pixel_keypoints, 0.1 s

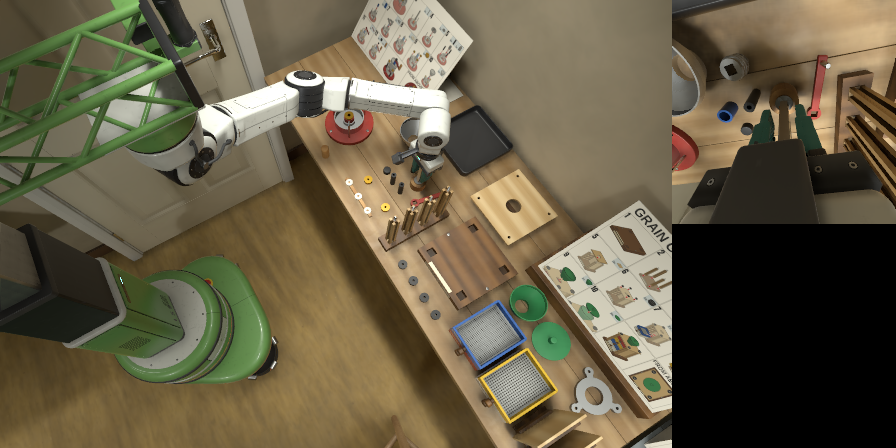R 249 -150 1258, 4 37 93, 49 80 -34, 30. Base. Camera 1203, -4 -36 -93

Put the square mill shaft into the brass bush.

R590390501582419496585426504 B500500500
